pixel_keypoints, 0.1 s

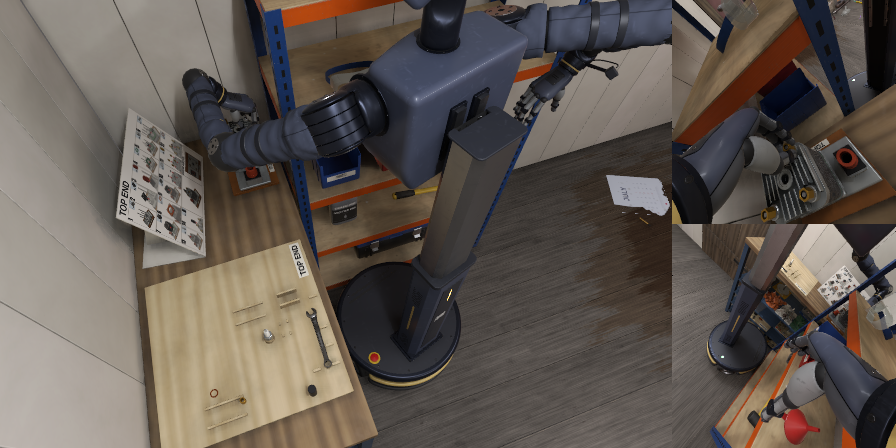R 601 -322 1259, 4 55 83, -88 41 -24, 96, tips 15 -12 123, 21 106 124, 4 106 125, -13 107 122, -28 104 102. L -277 -304 1351, 4 55 83, -96 27 -12, 1, tips 20 -36 124, 26 -56 127, 6 -48 123, -10 -43 56, -22 -42 51. Base. Camera 1135, -4 -55 -83

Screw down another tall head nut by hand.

R716286500t500500500i500500500m500500500 L404312500408358499418355500t500502500i499497500m500497500r500500500l500500500 B500500500
